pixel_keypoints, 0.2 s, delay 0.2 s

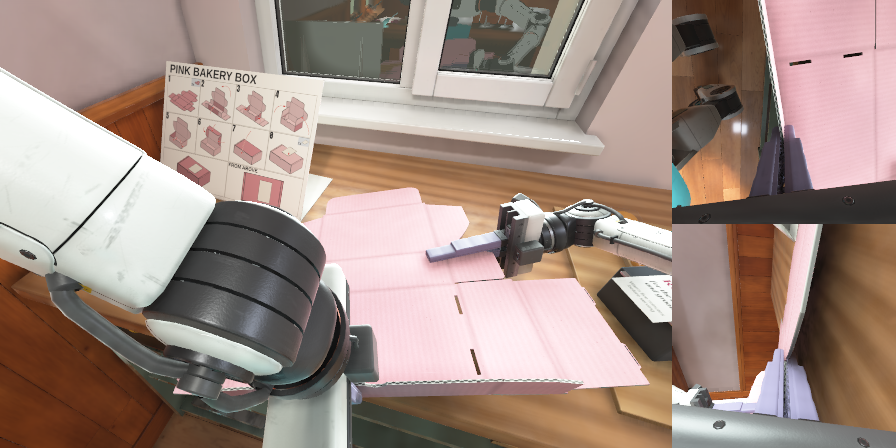R 169 58 523, -97 22 3, 20 79 58, 3. L 15 182 335, 21 60 77, 1 -79 61, 3. Base. Camera 455, 0 -75 -66

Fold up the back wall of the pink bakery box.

R658504479589529484588535489 L482687558506718538506744547 B500500500
